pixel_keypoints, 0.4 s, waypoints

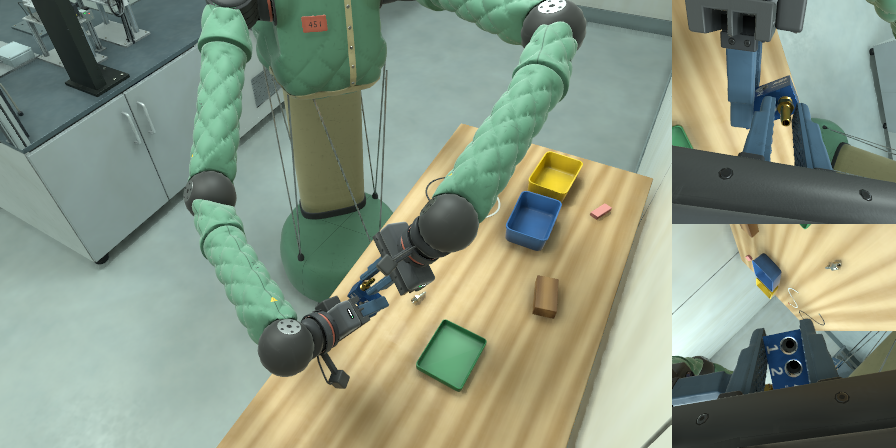R 72 154 938, 72 -19 66, -50 51 70, 30. L 63 105 911, -51 51 69, -39 -86 34, 17. Camera 967, -7 -68 -73

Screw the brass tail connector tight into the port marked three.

R490655500540620511534626489 L575539499528573496540599503
